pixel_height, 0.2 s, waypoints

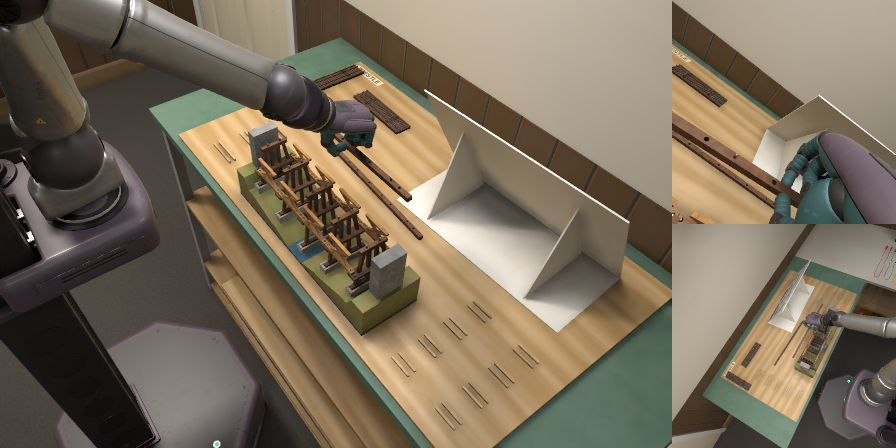R 23 645 761, 10 99 10, 81 -14 57, 0, tips 18 35 106, 18 56 108, 6 45 63, -10 42 56, -22 42 51. Base. Camera 861, 0 74 67, 100 0 0

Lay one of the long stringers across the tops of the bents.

R334178184500500499500t501507497i501493496m500499500r500500500l501500500
